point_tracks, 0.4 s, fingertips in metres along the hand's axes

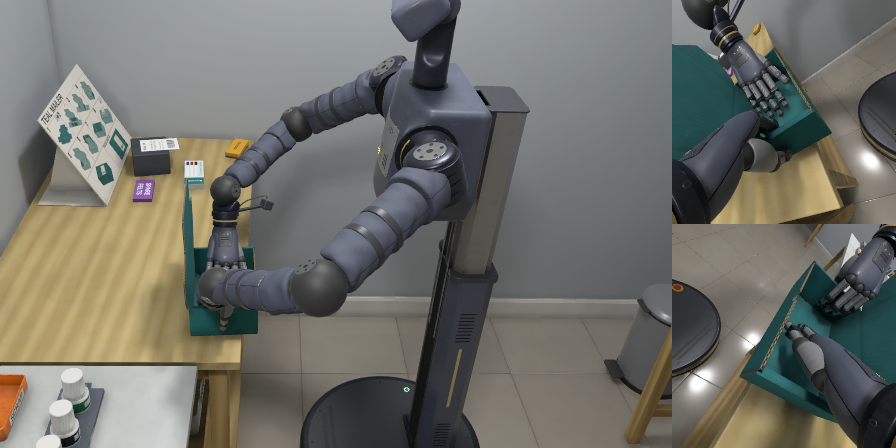R -263 133 1735, -10 73 67, 8 68 -73, 30, tips 56 104 74, 26 143 97, 4 154 102, -18 145 97, -40 123 85. L -251 227 1546, -7 84 54, 18 55 -82, 4, tips 14 -46 124, 21 -64 124, 4 -66 123, -13 -66 121, -27 -67 109. Base. Camera 1880, 7 -84 -54
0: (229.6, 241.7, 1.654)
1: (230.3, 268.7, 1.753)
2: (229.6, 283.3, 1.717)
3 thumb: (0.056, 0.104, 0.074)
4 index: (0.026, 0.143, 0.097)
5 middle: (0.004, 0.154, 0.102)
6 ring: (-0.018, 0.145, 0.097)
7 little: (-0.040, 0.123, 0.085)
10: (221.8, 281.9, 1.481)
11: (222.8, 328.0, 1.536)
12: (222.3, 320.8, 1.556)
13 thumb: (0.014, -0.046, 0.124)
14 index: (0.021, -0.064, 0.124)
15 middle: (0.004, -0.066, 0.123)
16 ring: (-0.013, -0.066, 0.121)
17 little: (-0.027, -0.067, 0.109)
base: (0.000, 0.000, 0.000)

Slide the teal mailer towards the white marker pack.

0: (229.6, 241.8, 1.650)
1: (230.8, 267.4, 1.751)
2: (230.3, 281.8, 1.719)
3 thumb: (0.056, 0.104, 0.075)
4 index: (0.027, 0.143, 0.098)
5 middle: (0.006, 0.148, 0.107)
6 ring: (-0.018, 0.144, 0.098)
10: (221.8, 283.0, 1.487)
11: (223.1, 328.2, 1.544)
12: (222.7, 322.3, 1.560)
13 thumb: (0.019, -0.074, 0.109)
14 index: (0.021, -0.054, 0.120)
15 middle: (0.005, -0.064, 0.122)
16 ring: (-0.013, -0.065, 0.121)
17 little: (-0.027, -0.065, 0.109)
base: (0.000, 0.000, 0.001)
